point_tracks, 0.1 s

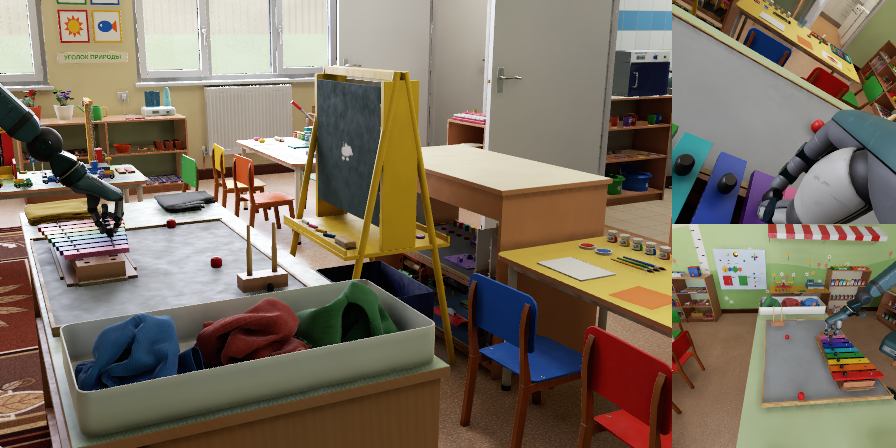R -526 9 1710, -2 93 38, 99 -4 14, 3, tips 15 34 124, 16 59 126, 7 45 62. Base. Camera 534, 0 -97 -25
0: (102.7, 177.8, 1.664)
1: (102.7, 227.2, 1.708)
2: (112.8, 226.8, 1.711)
3: (0.015, 0.034, 0.124)
4: (0.016, 0.059, 0.126)
5: (0.007, 0.045, 0.062)
base: (0.000, 0.000, 0.000)

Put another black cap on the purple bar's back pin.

0: (104.0, 177.9, 1.666)
1: (104.6, 227.2, 1.710)
2: (113.5, 226.9, 1.712)
3: (0.016, 0.045, 0.121)
4: (0.018, 0.050, 0.122)
